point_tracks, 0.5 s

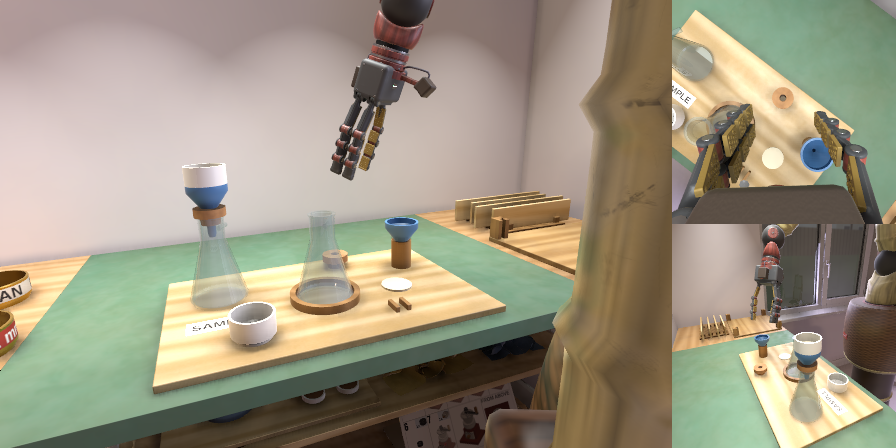R 37 -114 722, -27 86 43, 51 -25 82, 74. Camera 310, -3 -96 -26
0: (374.7, 98.3, 0.671)
1: (342.1, 165.6, 0.684)
2: (365.8, 159.4, 0.761)

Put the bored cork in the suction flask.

0: (375.1, 120.6, 0.681)
1: (343.0, 186.6, 0.694)
2: (366.3, 178.4, 0.771)
